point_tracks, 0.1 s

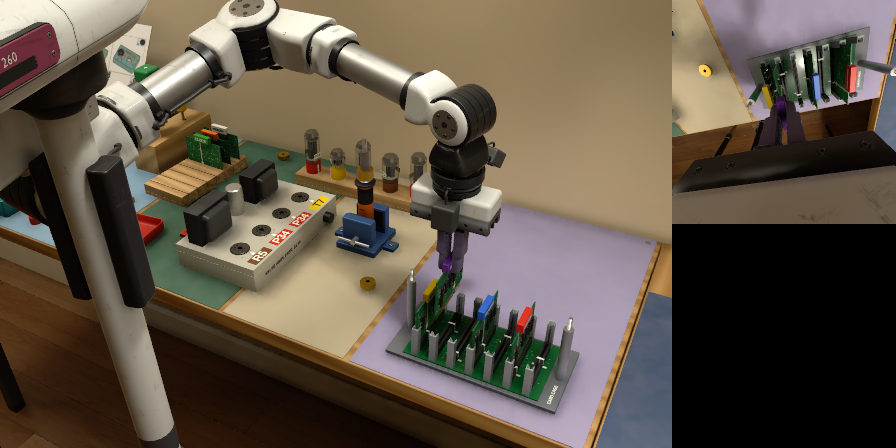R 162 52 985, 3 83 56, 86 26 -44, 9. Base. Camera 751, -4 -83 -55
0: (455.6, 186.9, 0.919)
1: (440.6, 257.4, 0.991)
2: (459.6, 263.2, 0.979)
base: (0.000, 0.000, 0.000)

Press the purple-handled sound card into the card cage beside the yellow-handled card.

0: (455.4, 186.8, 0.919)
1: (443.3, 258.2, 0.990)
2: (456.6, 262.2, 0.981)
